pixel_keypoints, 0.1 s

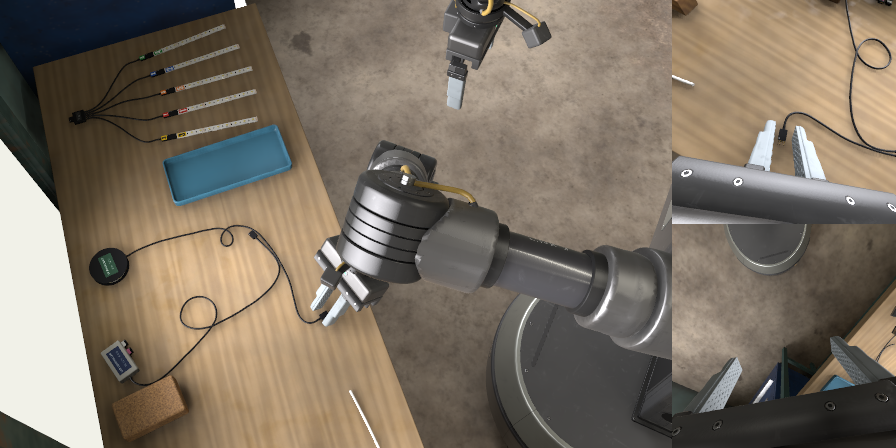R 195 -223 1095, 5 45 89, -45 81 -38, 110. L -17 137 1195, -42 68 60, -59 -71 39, 22. Camera 1145, -5 -45 -89

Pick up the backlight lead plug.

R643182500 L521556504
